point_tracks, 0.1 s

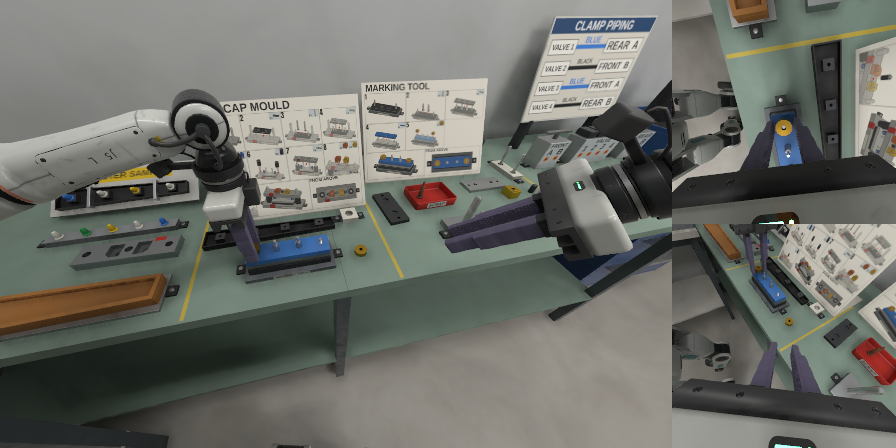R 200 22 370, -59 31 74, 47 -62 63, 25. L -175 51 470, 0 72 70, -20 -68 70, 37. Base. Head 2 44. Camera 430, 0 -72 -70
0: (551.1, 210.7, 0.280)
1: (454.2, 245.9, 0.355)
2: (457.7, 227.9, 0.384)
10: (233.5, 202.8, 0.386)
11: (252.2, 237.6, 0.490)
12: (250.5, 258.2, 0.450)
base: (0.000, 0.000, 0.000)
head: (0.035, 0.769)

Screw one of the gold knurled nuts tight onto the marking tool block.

0: (551.2, 210.6, 0.280)
1: (454.2, 245.8, 0.355)
2: (457.7, 227.8, 0.384)
10: (233.6, 202.7, 0.386)
11: (252.1, 240.9, 0.483)
12: (250.9, 254.2, 0.457)
